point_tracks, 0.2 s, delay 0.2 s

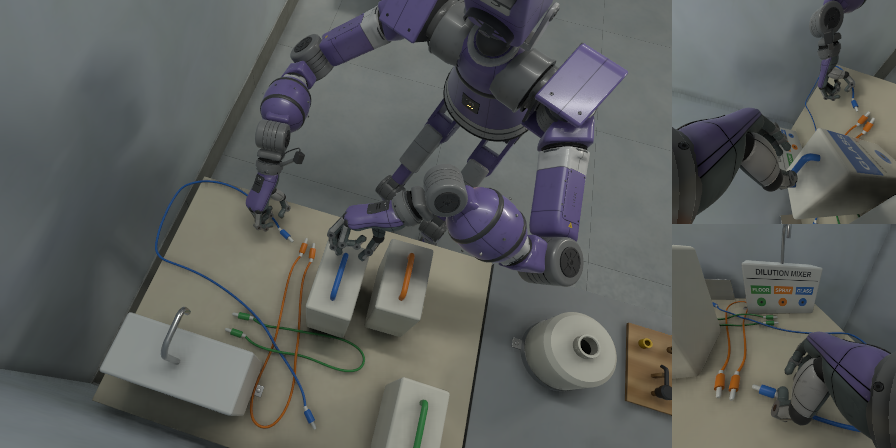R -150 -3 1107, 30 66 69, -68 65 -33, 11, tips 17 28 106, 17 66 107, 6 43 75, -10 40 66. L 30 52 850, -29 77 56, 94 33 4, 31, tips 15 -24 124, 23 -70 126, 6 -70 125, -10 -40 66. Base. Camera 1840, 5 -41 -91
0: (256.1, 187.9, 1.025)
1: (280.7, 217.7, 1.113)
2: (271.7, 225.8, 1.102)
3: (0.017, 0.028, 0.106)
4: (0.017, 0.066, 0.107)
5: (0.006, 0.043, 0.075)
6: (-0.010, 0.040, 0.066)
10: (371.2, 200.0, 0.782)
11: (362.9, 253.6, 0.851)
12: (338.2, 245.1, 0.849)
13: (0.015, -0.024, 0.124)
14: (0.023, -0.070, 0.126)
15: (0.006, -0.070, 0.125)
16: (-0.010, -0.040, 0.066)
base: (0.000, 0.000, 0.000)

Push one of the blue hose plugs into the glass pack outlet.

0: (256.4, 188.7, 1.026)
1: (281.0, 218.3, 1.114)
2: (272.1, 226.4, 1.104)
5: (0.006, 0.043, 0.074)
10: (369.7, 201.4, 0.785)
11: (361.6, 254.8, 0.853)
12: (337.0, 246.4, 0.852)
